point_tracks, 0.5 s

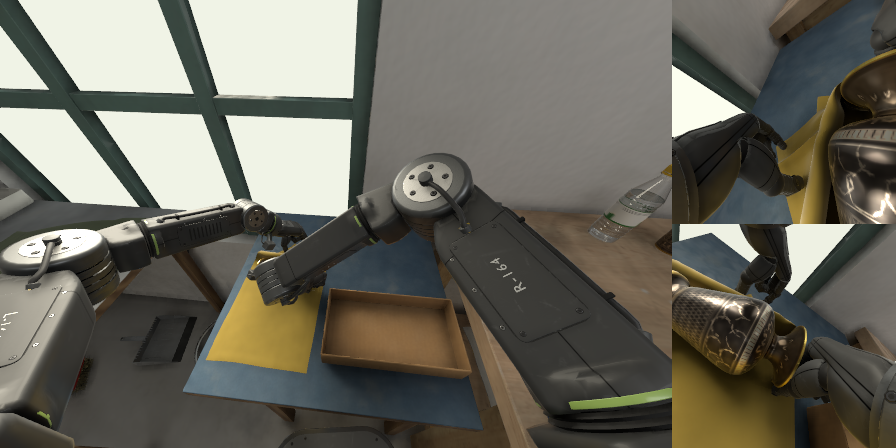R -71 167 590, 0 73 69, 47 -60 64, 0, tips 12 34 106, 13 46 106, 5 37 54, -8 35 48, -18 34 43. L -123 74 692, 0 73 68, -81 40 -43, 25, tips 13 -13 105, 13 -65 105, 5 -36 62, -8 -34 56, -18 -33 50. Base. Camera 542, 0 -73 -69
0: (303.5, 258.2, 0.508)
1: (305.8, 289.5, 0.584)
2: (309.9, 283.6, 0.597)
3: (0.012, 0.034, 0.106)
4: (0.013, 0.046, 0.106)
5: (0.005, 0.037, 0.054)
6: (-0.008, 0.035, 0.048)
7: (-0.018, 0.034, 0.043)
10: (289.8, 218.0, 0.610)
11: (288.5, 250.3, 0.682)
12: (301.5, 243.7, 0.702)
13: (0.013, -0.013, 0.105)
14: (0.013, -0.065, 0.105)
15: (0.005, -0.036, 0.062)
16: (-0.008, -0.034, 0.056)
17: (-0.018, -0.033, 0.050)
base: (0.000, 0.000, 0.000)

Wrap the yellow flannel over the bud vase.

3: (0.013, 0.049, 0.101)
4: (0.015, 0.032, 0.101)
5: (0.005, 0.038, 0.053)
10: (290.0, 219.6, 0.614)
11: (289.6, 251.1, 0.687)
12: (300.7, 245.4, 0.704)
13: (0.012, -0.018, 0.105)
14: (0.012, -0.061, 0.106)
15: (0.005, -0.037, 0.063)
16: (-0.008, -0.034, 0.055)
